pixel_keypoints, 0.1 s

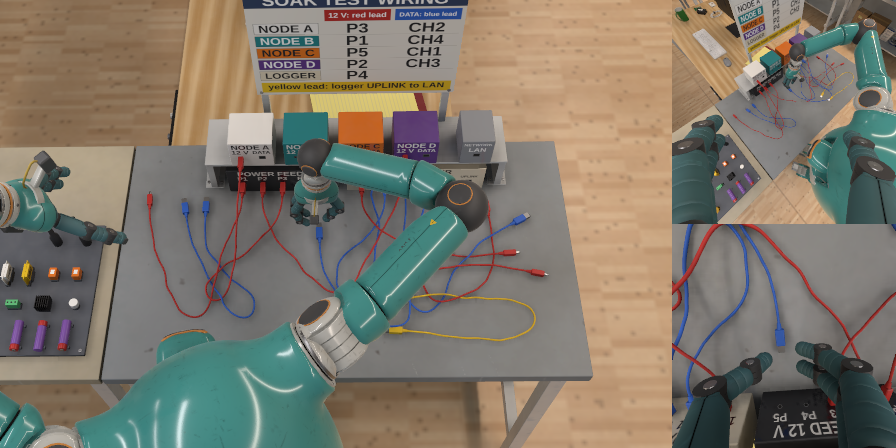R -42 -16 1743, -2 47 88, -100 0 -2, 25, tips 0 -21 145, 12 20 146, -12 21 147. L -370 -25 1200, 46 0 89, 70 61 -36, 126, tips 0 75 145, 12 -74 147, -12 -74 147. Base. Camera 2433, -2 -50 -86

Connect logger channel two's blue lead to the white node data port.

R481447502493490502469489502t500501500i500500499m500501500 L187471502281518501224430501 B500500500
